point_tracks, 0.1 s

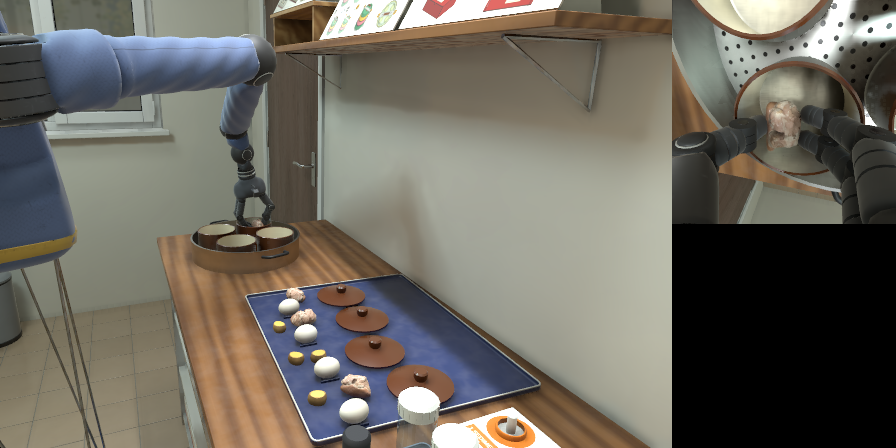R -284 -5 1782, 11 88 45, -91 27 -31, 31, tips 0 -27 177, 15 27 178, -15 26 178. Base. Camera 599, 2 -96 -29
0: (249.4, 191.1, 1.728)
1: (262.4, 219.8, 1.790)
2: (248.7, 223.6, 1.774)
3: (0.000, -0.027, 0.177)
4: (0.015, 0.027, 0.178)
5: (-0.015, 0.026, 0.178)
base: (0.000, 0.000, 0.000)

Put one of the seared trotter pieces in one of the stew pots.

0: (249.4, 191.0, 1.728)
1: (262.8, 219.6, 1.791)
2: (248.4, 223.6, 1.774)
3: (0.000, -0.029, 0.177)
4: (0.015, 0.029, 0.178)
5: (-0.015, 0.028, 0.178)
